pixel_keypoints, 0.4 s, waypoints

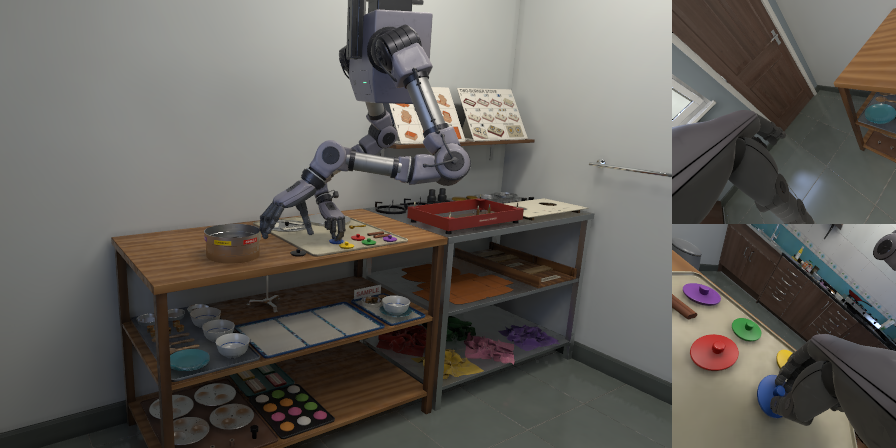R 1 49 2140, 0 98 21, 58 17 -80, 14, tips 15 32 124, 22 61 126, 5 60 126, -11 40 66, -27 38 60. L -123 19 1405, -3 97 24, 98 -3 22, 96, tips 15 12 123, 26 -105 124, 5 -106 125, -16 -106 122, -40 -102 103. Base. Camera 593, 3 -97 -24

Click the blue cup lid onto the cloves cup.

R499471500498515497501516502t500505500i499495500m500493500r500500500l500500499 L451441500 B500500500
